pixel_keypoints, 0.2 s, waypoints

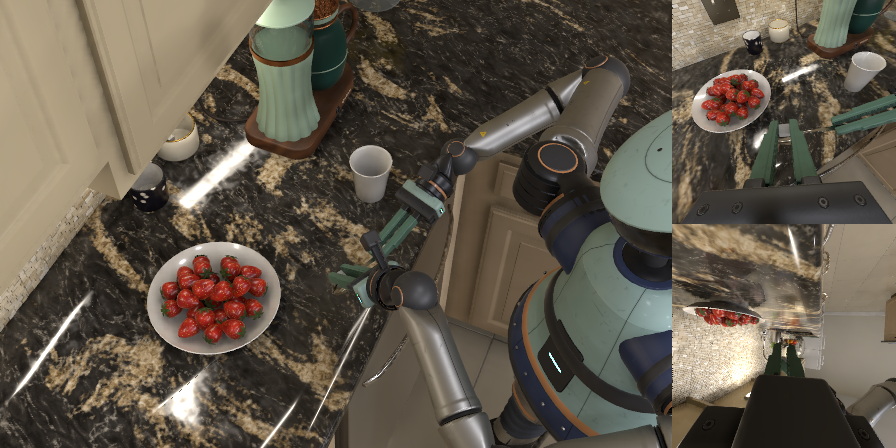R 76 50 1593, -64 76 -12, 72 55 -43, 7. L 9 85 1520, -47 -8 88, 78 -51 37, 15. Camera 2330, -2 -61 -80

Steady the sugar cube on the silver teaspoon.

R583465500536536499545545501 L540592506511571505497584506
